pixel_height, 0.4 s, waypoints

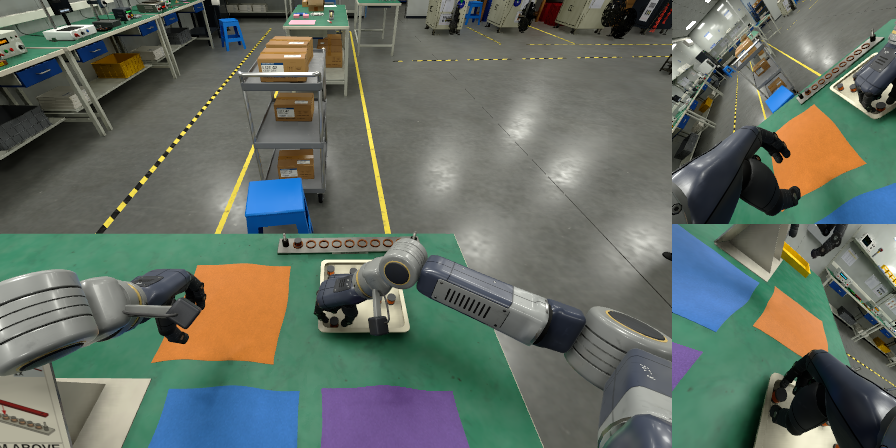R -2 586 321, -1 100 0, -98 -1 21, 15, tips 15 26 124, 15 68 125, 6 44 74, -10 40 66, -21 39 59. L -240 438 241, 0 100 0, 0 0 -100, 42, tips 15 -18 125, 23 -75 125, 6 -75 125, -10 -40 66, -21 -39 60. Base. Head 0 43. Camera 611, 0 68 73, 100 0 0

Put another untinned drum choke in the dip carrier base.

R334319024499500500493t500505500i500495500m500500500r500500499l500500500 L188318173500500500499t500500500i500500500m500500500r500500500l500500500 E501500
